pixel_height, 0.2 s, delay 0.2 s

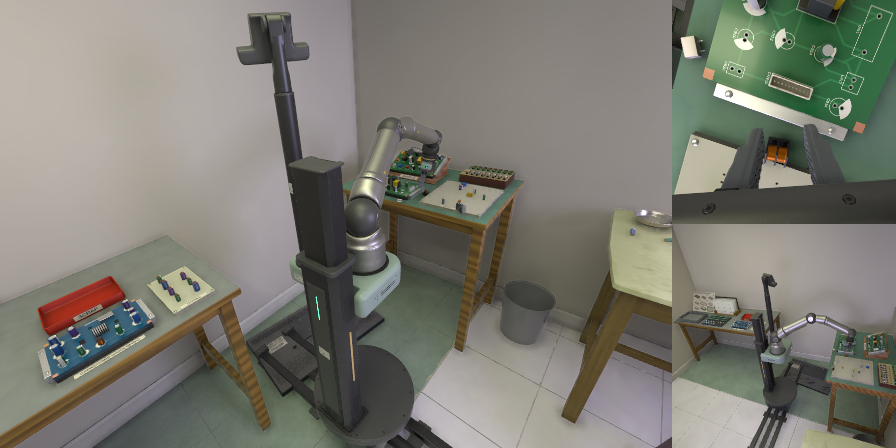R 374 559 1394, -18 98 6, 29 0 96, 34. Base. Camera 607, -4 47 88, 100 8 0

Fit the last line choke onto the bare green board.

R426185041502533505500 B500500500
